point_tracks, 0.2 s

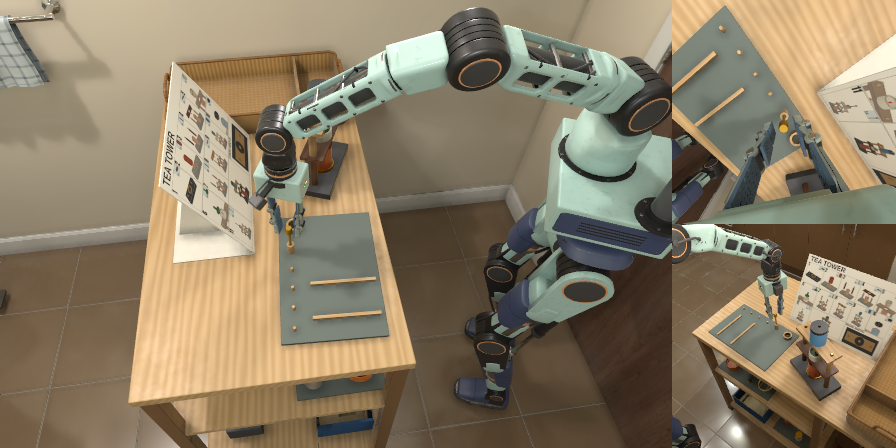R -107 4 1085, 0 61 79, -97 -20 15, 34. Base. Camera 969, 0 -61 -79
0: (282.5, 189.0, 0.990)
1: (298.5, 227.5, 1.081)
2: (275.4, 222.5, 1.089)
base: (0.000, 0.000, 0.000)

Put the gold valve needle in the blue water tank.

0: (282.5, 189.0, 0.990)
1: (293.3, 226.3, 1.083)
2: (280.5, 223.6, 1.087)
